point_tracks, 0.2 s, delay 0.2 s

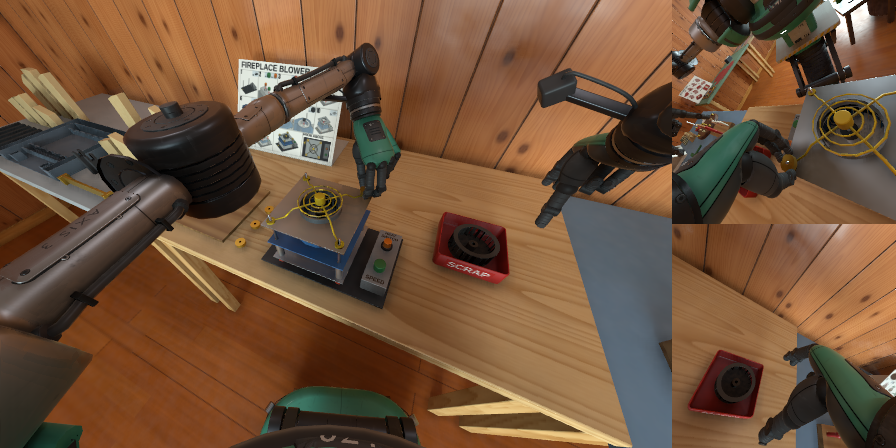R 350 -41 367, 1 66 75, 63 -59 51, 96, tips 15 -12 123, 23 106 124, 6 106 126, -10 40 66, -22 39 60. L 67 -80 489, 3 65 76, -35 -71 61, 17, tips 15 -31 124, 25 -65 126, 6 -62 125, -10 -43 56, -22 -42 51. Base. Head 4 41. Camera 481, -1 -66 -75
0: (616.8, 126.2, 0.277)
1: (543.2, 218.8, 0.338)
2: (553.2, 180.7, 0.397)
3: (0.015, -0.012, 0.123)
4: (0.023, 0.106, 0.124)
5: (0.006, 0.106, 0.126)
6: (-0.010, 0.040, 0.066)
7: (-0.022, 0.039, 0.060)
10: (370.6, 134.2, 0.397)
11: (361.8, 181.3, 0.500)
12: (369.3, 191.8, 0.477)
13: (0.015, -0.031, 0.124)
14: (0.025, -0.065, 0.126)
15: (0.006, -0.062, 0.125)
16: (-0.010, -0.043, 0.056)
17: (-0.022, -0.042, 0.051)
base: (0.000, 0.000, 0.000)
head: (0.070, 0.717)

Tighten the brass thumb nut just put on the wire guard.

0: (616.0, 126.1, 0.278)
1: (542.7, 218.5, 0.339)
2: (552.6, 180.6, 0.398)
5: (0.006, 0.107, 0.125)
7: (-0.021, 0.039, 0.060)
10: (370.2, 134.4, 0.397)
11: (362.7, 183.4, 0.496)
12: (366.4, 190.0, 0.481)
13: (0.015, -0.045, 0.120)
14: (0.022, -0.053, 0.122)
15: (0.006, -0.053, 0.122)
